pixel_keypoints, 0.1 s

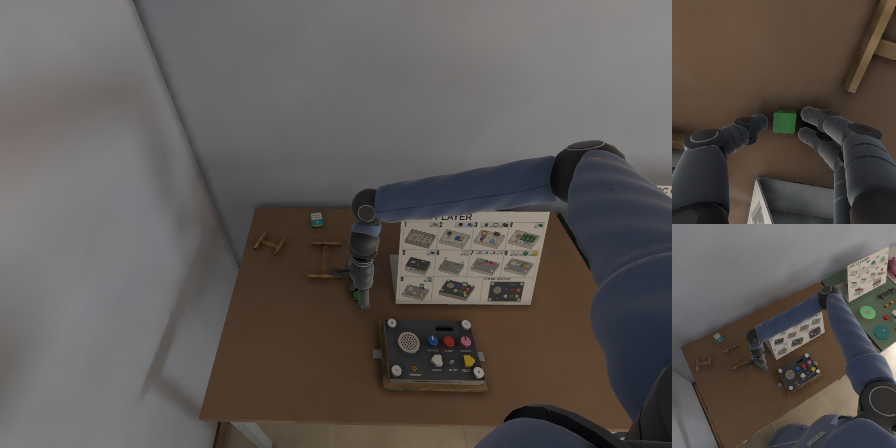R 73 220 1020, 0 67 74, -15 -73 67, 42, tips 0 -33 177, 15 31 178, -15 31 178. Base. Camera 924, 0 -67 -74

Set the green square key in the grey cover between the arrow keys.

R524571501524618498520588504t500500500i500500500m500501500 B500500500
